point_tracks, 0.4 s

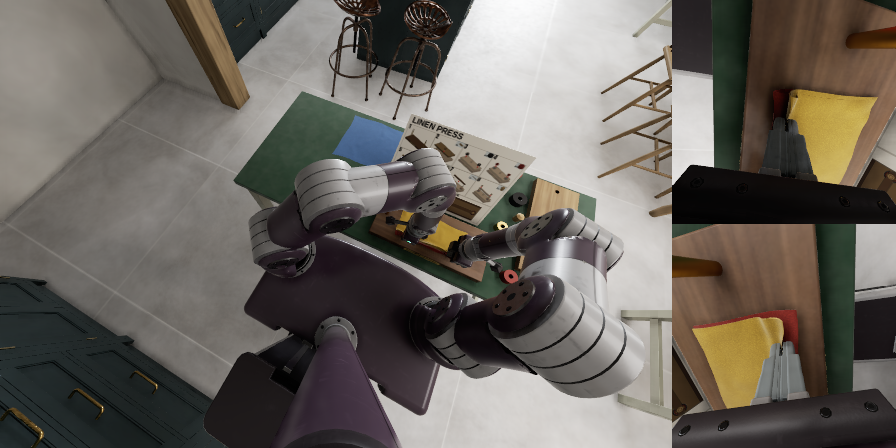R 423 109 817, 7 22 97, -44 88 -16, 2. L 270 37 844, 8 21 98, 44 -89 15, 2. Base. Camera 855, 0 -36 -93
0: (467.6, 249.5, 0.700)
1: (452.1, 250.2, 0.818)
2: (450.0, 255.6, 0.815)
10: (415.2, 226.9, 0.727)
11: (407.7, 230.4, 0.846)
12: (405.4, 235.5, 0.842)
base: (0.000, 0.000, 0.000)

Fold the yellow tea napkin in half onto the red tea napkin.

0: (467.0, 250.5, 0.699)
1: (451.5, 251.2, 0.817)
2: (449.6, 256.2, 0.814)
10: (414.6, 227.7, 0.727)
11: (407.1, 231.2, 0.845)
12: (405.0, 236.0, 0.842)
